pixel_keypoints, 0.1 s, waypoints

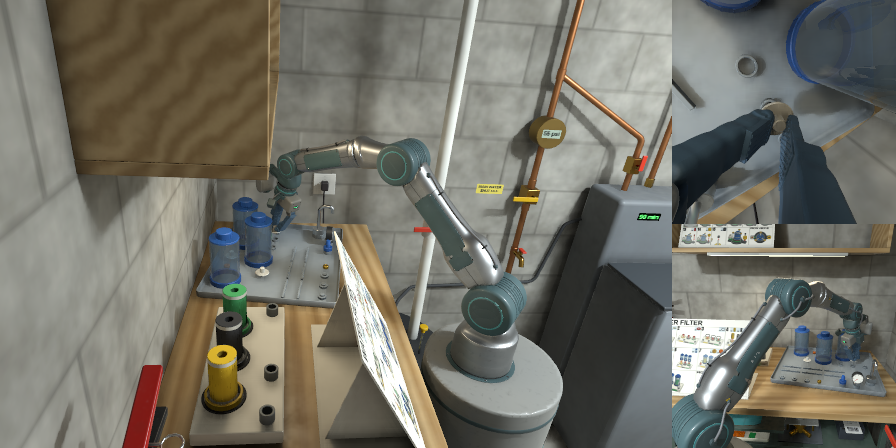R -201 3 1521, -30 74 60, -66 -61 43, 13. Base. Camera 720, 7 -90 -42

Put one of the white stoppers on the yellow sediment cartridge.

R447435477441483479437476477 B501501499
